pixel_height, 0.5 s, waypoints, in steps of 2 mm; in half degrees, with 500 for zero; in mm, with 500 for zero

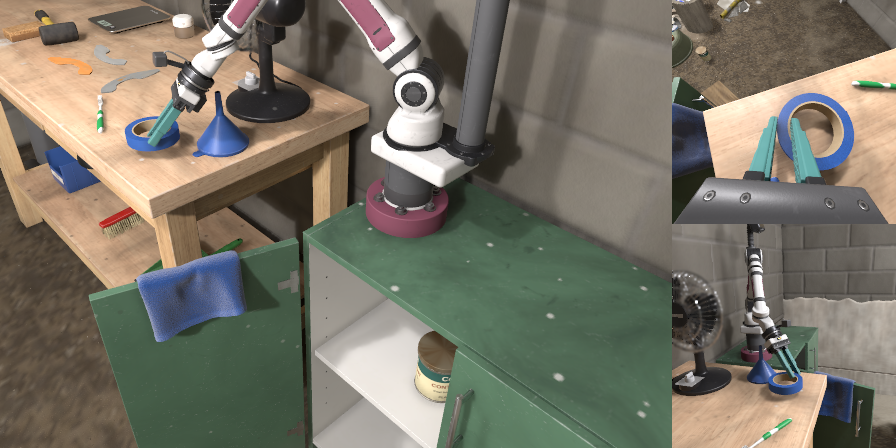R -373 609 1104, -62 76 -19, -29 0 96, 19. Camera 1540, 1 60 80, 100 -1 0

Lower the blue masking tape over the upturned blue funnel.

R162088518500503500482
